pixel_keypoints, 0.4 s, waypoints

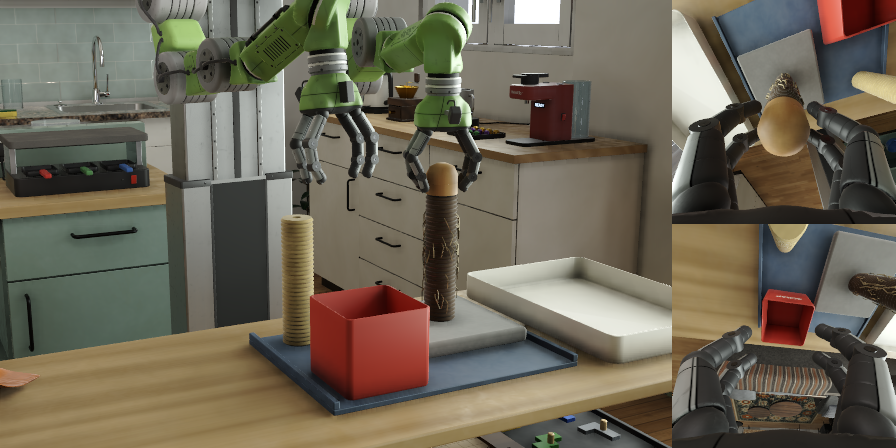R 2 -80 1443, 9 99 11, 82 -13 56, 70, tips 18 -43 147, 18 43 147, -18 43 147, -18 -43 147. L 180 -71 1599, 1 98 22, -99 3 -11, 50, tips 18 33 147, 18 -33 146, -18 -33 146, -18 34 146. Base. Camera 556, -1 -98 -22

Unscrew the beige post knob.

R493304500477425501523416499t500500500i500500500m500500500r500499500 L605330500587436500621435500t500495500i500505500m500505500r500495501 B500500500
